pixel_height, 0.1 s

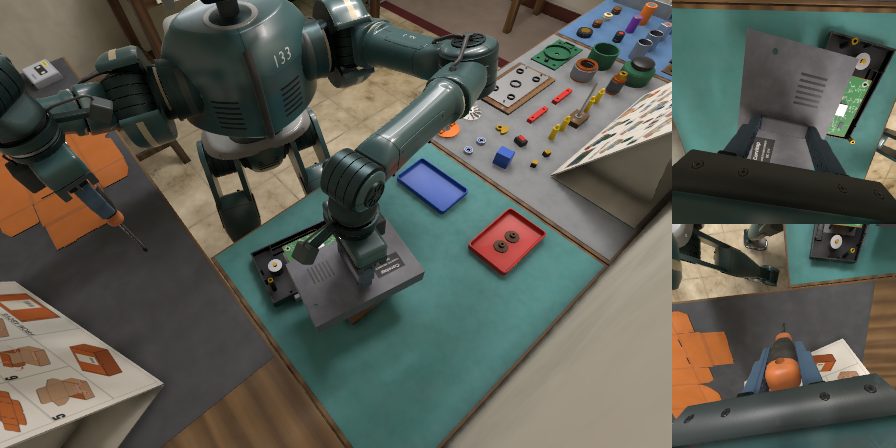R -381 426 341, 0 100 3, 72 2 -69, 31. L 2 547 292, 0 100 0, -46 0 89, 63. Base. Camera 676, -4 83 56, 100 5 0

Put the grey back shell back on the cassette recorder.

R096201250500500500469 L350260129500500500490 B500500500
